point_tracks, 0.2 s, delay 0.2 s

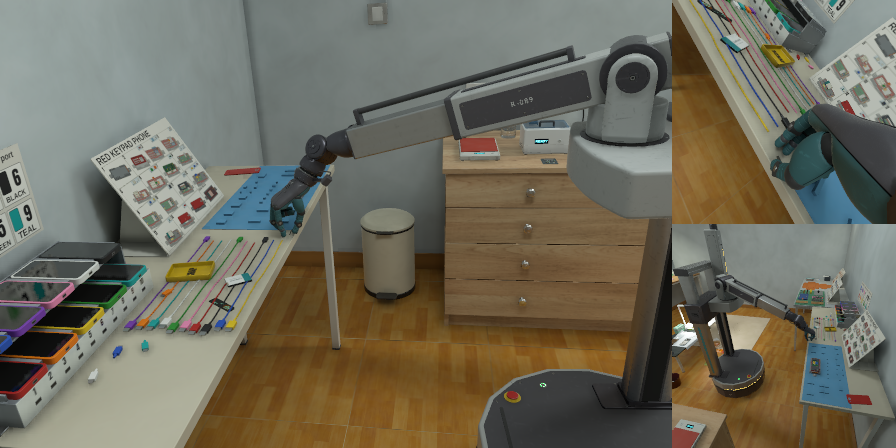R -125 16 1497, 7 91 42, -96 18 -23, 16, tips 15 33 122, 24 65 123, 6 62 123, -8 31 78, -19 32 71. Base. Camera 1405, -7 -91 -40
0: (283.4, 186.9, 1.447)
1: (294.7, 227.7, 1.501)
2: (281.7, 230.1, 1.493)
3: (0.015, 0.033, 0.122)
4: (0.024, 0.065, 0.123)
5: (0.006, 0.062, 0.123)
6: (-0.008, 0.031, 0.078)
7: (-0.019, 0.032, 0.071)
base: (0.000, 0.000, 0.000)

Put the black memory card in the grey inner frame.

0: (283.4, 187.0, 1.447)
1: (292.4, 228.2, 1.500)
2: (284.0, 229.8, 1.495)
3: (0.015, 0.040, 0.122)
4: (0.024, 0.059, 0.122)
5: (0.007, 0.055, 0.123)
7: (-0.018, 0.033, 0.071)
